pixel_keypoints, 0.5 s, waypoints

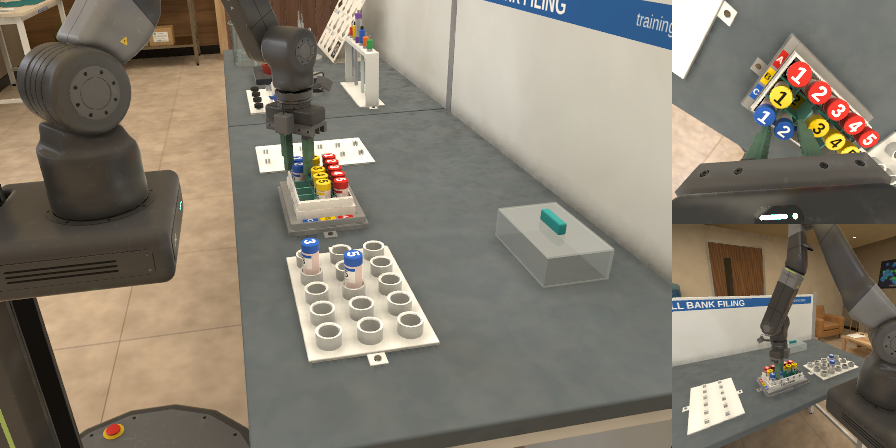R -73 -115 1149, 3 89 46, 83 23 -51, 36. Base. Camera 502, -3 -89 -46

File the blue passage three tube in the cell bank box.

R458303486452391486472398488 B500500500
